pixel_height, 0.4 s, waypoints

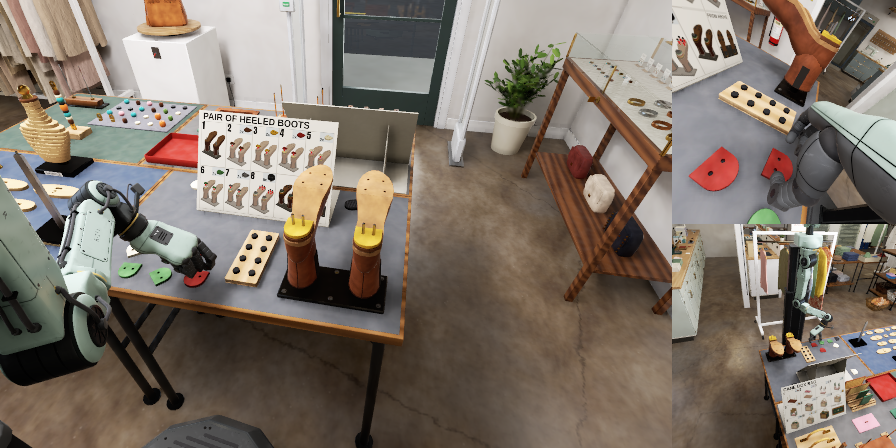R -352 671 622, 3 98 18, 98 0 -20, 35, tips 21 19 135, 20 93 137, 8 52 89, -13 49 80. Base. Camera 714, 0 65 76, 100 -1 0

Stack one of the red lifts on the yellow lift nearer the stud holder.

R196276001500500500501t500500500i500500501m500500500r500500500 B500500500
